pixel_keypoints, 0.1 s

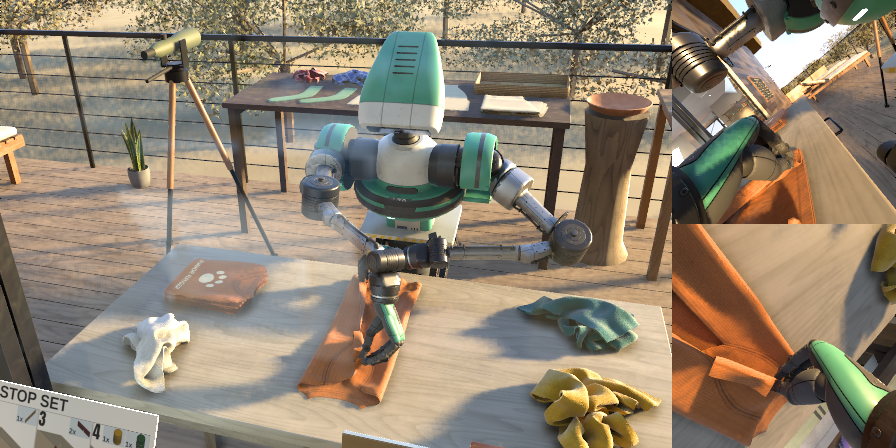R 67 289 1397, -62 77 16, 78 62 5, 0, tips 17 41 125, 22 54 126, 5 49 127, -12 47 122, -28 49 109. L 82 136 1742, -51 67 54, 80 59 2, 0, tips 15 -41 125, 22 -53 126, 2 -49 125, -13 -47 122, -28 -49 109. Base. Camera 1733, -4 -89 -45

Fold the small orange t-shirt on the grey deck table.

R565637500527693500534702500t504539477i497477489m500487492r500500500l500501500 L554531500533578500525569500t506459476i497527487m503509495r500500500l501499500 B500500500
